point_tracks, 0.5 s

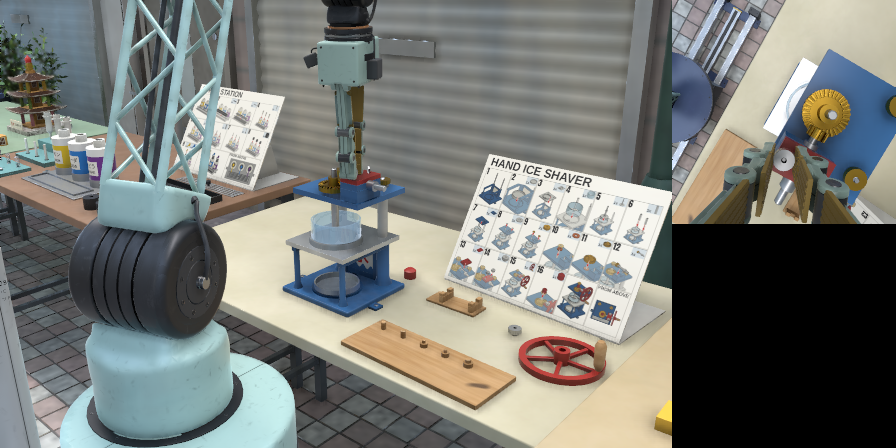R 30 -117 1401, 3 94 35, 37 -33 87, 23. Base. Camera 686, -3 -94 -35
0: (348.9, 102.6, 1.359)
1: (346.2, 166.4, 1.382)
2: (354.0, 160.6, 1.420)
base: (0.000, 0.000, 0.000)

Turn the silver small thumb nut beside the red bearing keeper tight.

0: (348.7, 102.6, 1.360)
1: (342.1, 164.5, 1.395)
2: (358.2, 162.3, 1.407)
